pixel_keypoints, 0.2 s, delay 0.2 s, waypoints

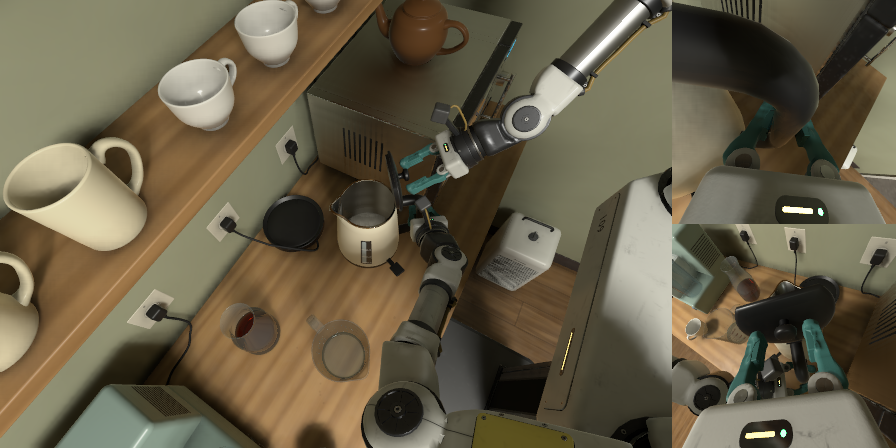R 140 -92 589, -77 37 51, -11 -88 47, 41. L 195 -35 745, -5 -60 80, 99 -12 -3, 13. Camera 837, -7 -46 -89

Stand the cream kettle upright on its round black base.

R658357456594431461585391463 L574506492565459494556460492
